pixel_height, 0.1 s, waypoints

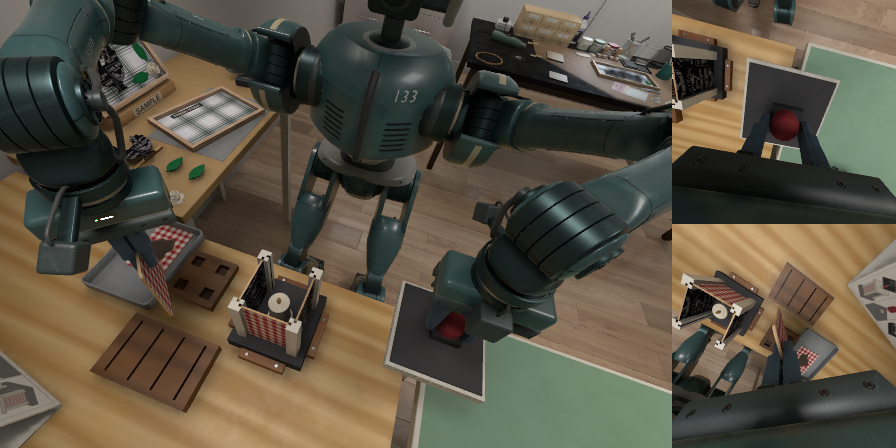R -204 351 206, 0 100 0, -89 0 -46, 2. L 196 376 145, -1 100 0, 95 1 -32, 39. Base. Camera 610, 9 78 62, 99 -11 0

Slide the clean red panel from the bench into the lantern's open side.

R179240277500471499498 L450324235500498499490 B501500500
